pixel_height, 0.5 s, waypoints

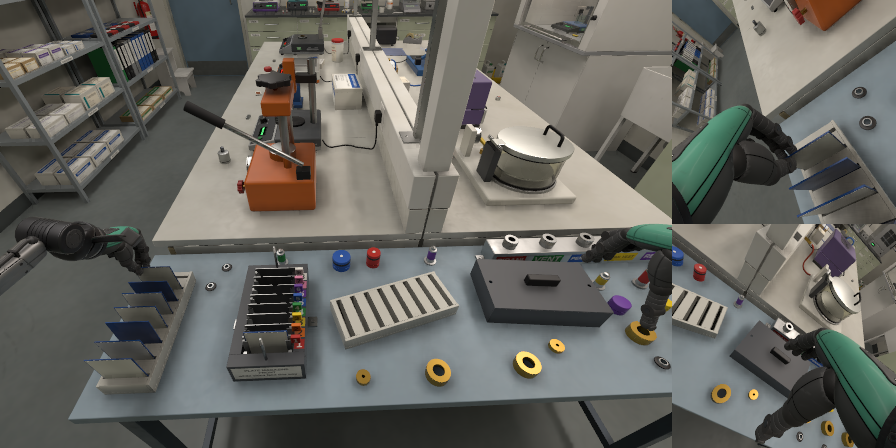R 411 373 291, -1 100 0, -4 0 100, 96, tips 15 -12 123, 21 106 124, 4 106 125, -13 107 122, -28 104 102. L -428 529 463, -1 100 1, 5 1 -100, 0, tips 15 -38 125, 24 -53 126, 7 -53 126, -10 -40 67, -21 -39 59. Base. Head -2 41. Camera 649, 0 66 75, 100 0 0

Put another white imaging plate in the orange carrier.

R617285276t500500500i500500500r500500500 L120229234500500500500t502478491i498509496m499508494r500500494l501500495 B500500500
